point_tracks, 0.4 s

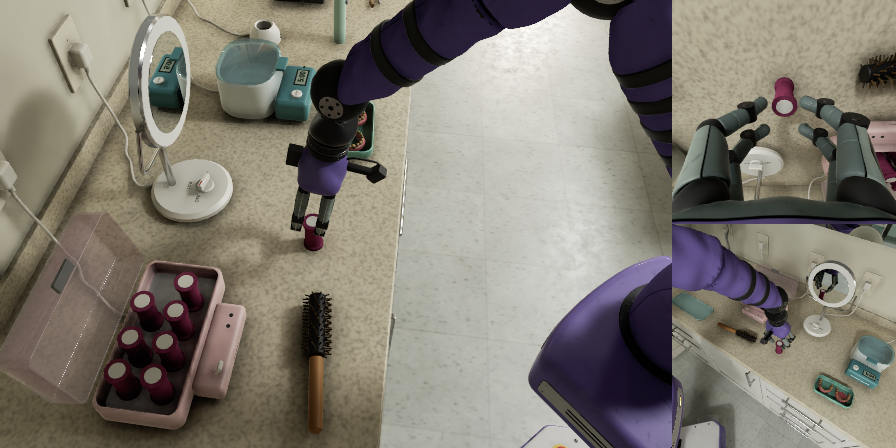R -39 -19 931, -18 59 79, -14 78 -61, 35, tips 18 -25 146, 18 25 147, -18 25 146, -18 -26 146. Camera 806, 1 -61 -79
0: (322.8, 160.5, 0.837)
1: (313.3, 198.1, 0.948)
2: (307.7, 224.5, 0.915)
3: (0.018, -0.025, 0.146)
4: (0.018, 0.025, 0.147)
5: (-0.018, 0.025, 0.146)
6: (-0.018, -0.026, 0.146)

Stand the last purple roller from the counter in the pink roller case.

0: (323.0, 174.8, 0.860)
1: (313.4, 211.1, 0.970)
2: (308.4, 234.9, 0.940)
3: (0.018, -0.023, 0.146)
4: (0.018, 0.022, 0.147)
5: (-0.018, 0.022, 0.146)
6: (-0.018, -0.023, 0.146)
